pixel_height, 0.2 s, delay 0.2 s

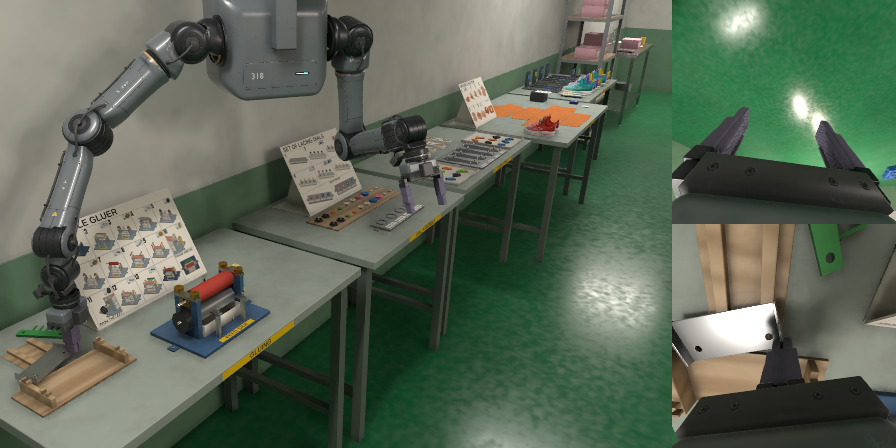R -641 878 1285, 0 100 0, 25 0 97, 2. L 259 577 1546, 24 94 -26, 88 -9 46, 94. Base. Camera 908, 1 38 92, 100 -2 0

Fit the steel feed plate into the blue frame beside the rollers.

R070334063500500500498 L425204331 B500500500
